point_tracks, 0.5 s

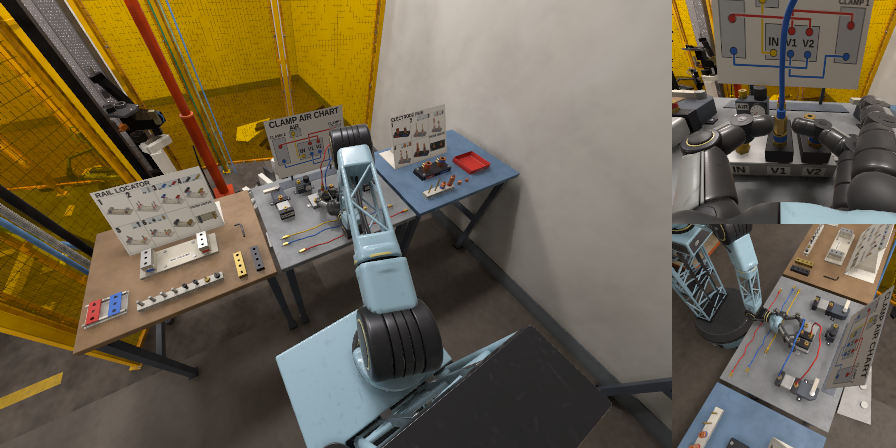R -46 -172 1236, -43 -69 57, 90 -33 28, 22, tips 0 -25 158, 30 105 172, 0 20 160, -30 104 172. Camera 929, 0 -64 -77
0: (336.2, 205.1, 1.168)
1: (322.5, 191.3, 1.231)
2: (329.8, 189.0, 1.242)
3: (0.000, -0.025, 0.158)
4: (0.030, 0.105, 0.172)
5: (0.000, 0.020, 0.160)
6: (-0.030, 0.104, 0.172)

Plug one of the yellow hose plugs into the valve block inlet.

0: (332.6, 211.2, 1.109)
1: (321.1, 197.4, 1.189)
2: (331.2, 196.0, 1.201)
3: (0.000, -0.029, 0.158)
4: (0.030, 0.124, 0.158)
5: (0.000, 0.026, 0.160)
6: (-0.030, 0.124, 0.157)
